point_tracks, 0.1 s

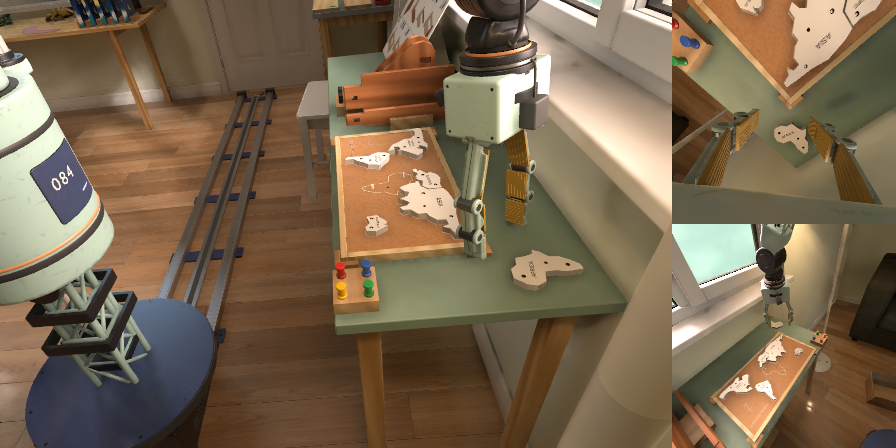R 247 4 650, 19 84 51, 75 -46 47, 98. Camera 504, -10 -78 -62
0: (495.6, 153.8, 0.589)
1: (472.2, 244.1, 0.622)
2: (516.3, 208.7, 0.679)

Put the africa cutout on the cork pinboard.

0: (517.0, 163.5, 0.578)
1: (509.0, 258.4, 0.601)
2: (535.7, 214.2, 0.671)
